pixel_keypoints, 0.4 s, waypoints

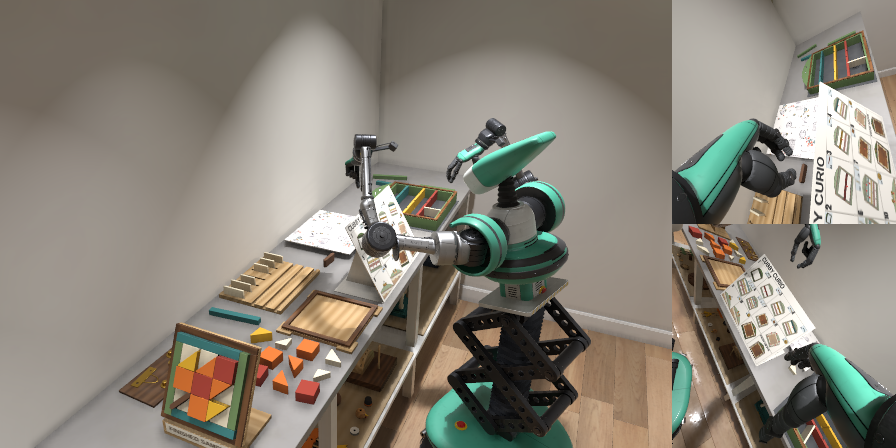R 502 -175 2166, 1 90 43, -99 6 -11, 96, tips 15 -12 123, 21 106 124, 4 106 125, -13 107 122, -28 104 102. L 91 -135 1985, 0 90 43, 17 43 -89, 18, tips 15 -30 124, 24 -63 125, 6 -63 126, -10 -41 66, -21 -39 60. Base. Camera 1089, 0 -90 -43

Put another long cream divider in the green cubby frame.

R630387499642430499613432499t500500500i500500500m500500500r500500500l500500500 L524395499526446497522439502t500500500i500499500m500500500r500500500l500500500 B491597453
